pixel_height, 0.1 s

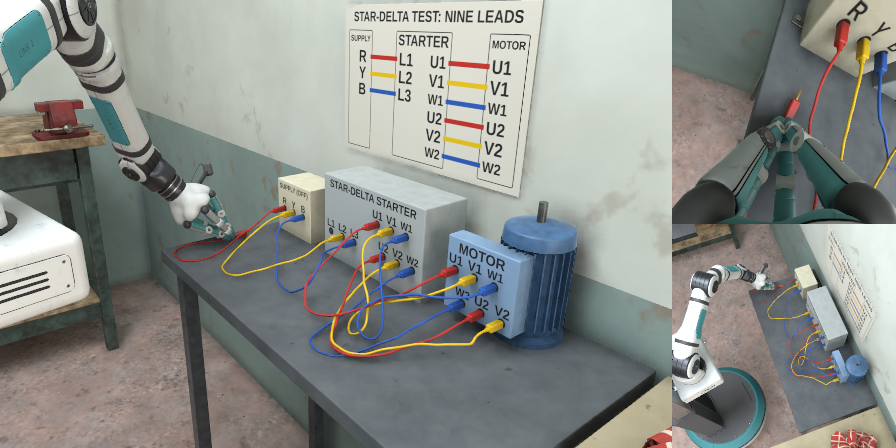R -257 472 1210, 62 74 25, 14 21 -97, 1, tips 0 -8 151, 7 -2 151, 8 8 152, -2 7 150, -6 -1 150. Base. Camera 493, 0 35 94, 100 0 0

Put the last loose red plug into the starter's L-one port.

R224233017499500500555t500538472i455514461m470461458r525461461l545514461 B500500500
